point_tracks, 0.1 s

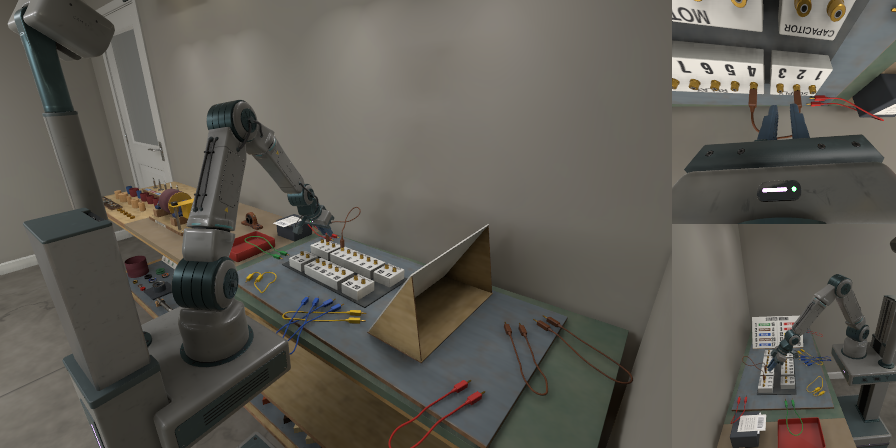R -34 29 1321, 36 55 76, -84 -17 52, 17. Base. Camera 629, -4 -93 -36
0: (312.7, 212.4, 1.230)
1: (330.0, 231.9, 1.311)
2: (321.8, 230.1, 1.330)
base: (0.000, 0.000, 0.000)

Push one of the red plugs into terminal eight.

0: (316.2, 209.7, 1.199)
1: (334.1, 232.7, 1.269)
2: (326.6, 230.2, 1.292)
base: (0.000, 0.000, -0.001)
